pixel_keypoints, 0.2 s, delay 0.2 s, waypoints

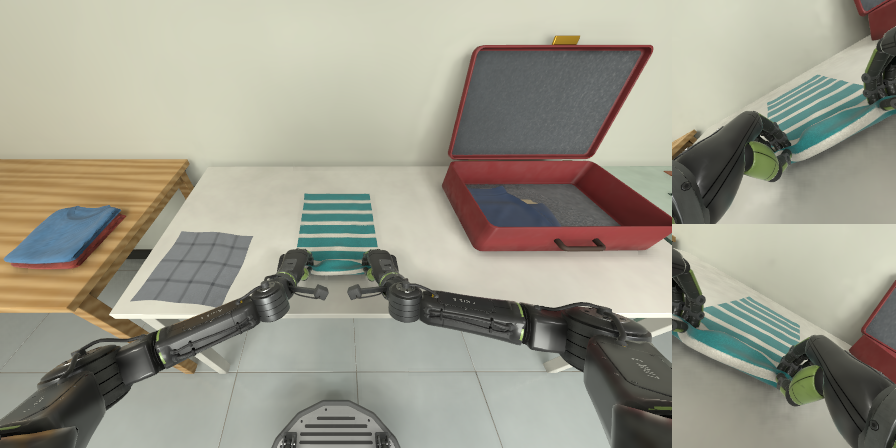R 91 134 708, -20 36 91, 1 -93 37, 2, tips 18 46 119, 21 62 124, 4 63 124, -12 63 122, -28 64 109. L -80 132 707, 21 36 91, 0 93 -36, 2, tips 17 -46 119, 21 -62 124, 4 -64 124, -13 -63 122, -28 -64 109. Base. Head 0 46. Camera 626, 0 -70 -72

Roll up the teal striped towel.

R544551504529567506529561501t501517492i499483495m500493498r500496500l500497500 L459550504472566506472560501t502483492i500517494m500508498r500505499l500504500 B500500500 E500499
